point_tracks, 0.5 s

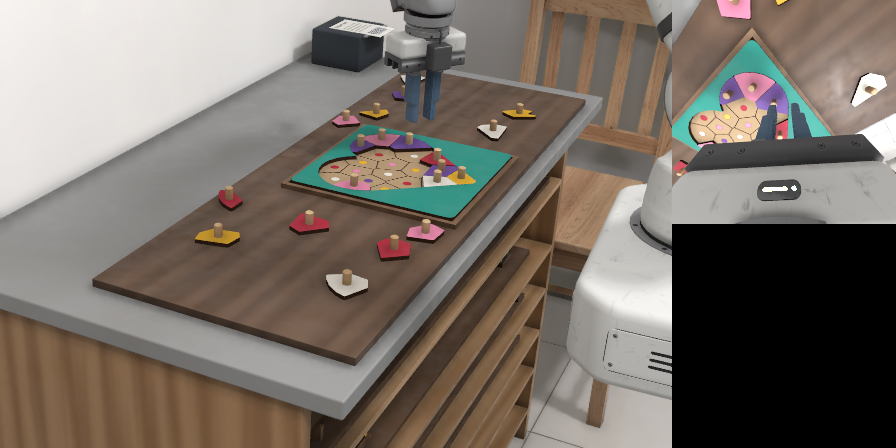R 126 -167 1618, -4 90 44, 87 -18 46, 20. Camera 617, 4 -90 -44
0: (425.9, 32.3, 1.565)
1: (408.3, 112.7, 1.609)
2: (430.9, 109.0, 1.627)

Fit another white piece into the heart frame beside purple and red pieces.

0: (484.9, 24.2, 1.618)
1: (464.1, 98.7, 1.676)
2: (489.8, 102.3, 1.666)
